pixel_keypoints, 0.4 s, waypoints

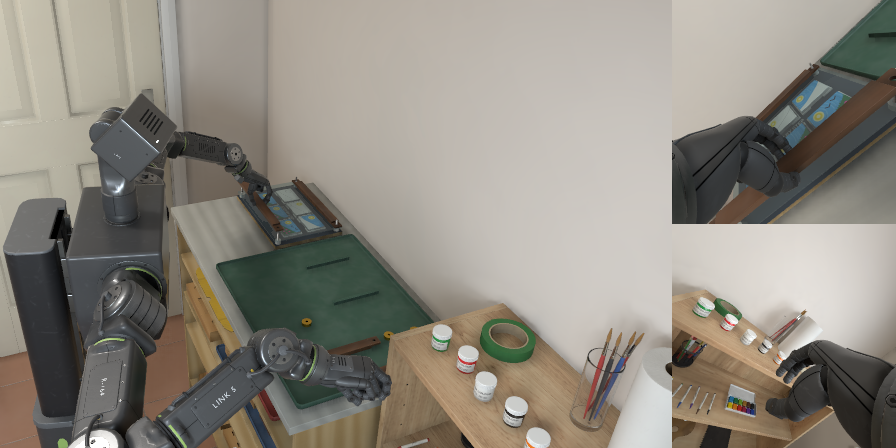R 55 289 1147, 36 77 52, 93 -36 -11, 29, tips 13 19 105, 20 60 105, 5 60 105, -8 34 55, -18 32 50. L -243 -71 2168, -6 85 52, -89 19 -41, 22, tips 13 -22 104, 20 -56 105, 5 -57 105, -8 -35 47, -18 -35 43. Base. Camera 2000, 6 -85 -52

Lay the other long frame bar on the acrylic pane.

R506682500517762500546746500t500500500i500500500m500500500r500501499l500500499 L423416499419467501427464498t501488496i499507498m500506498r500501500l500500500
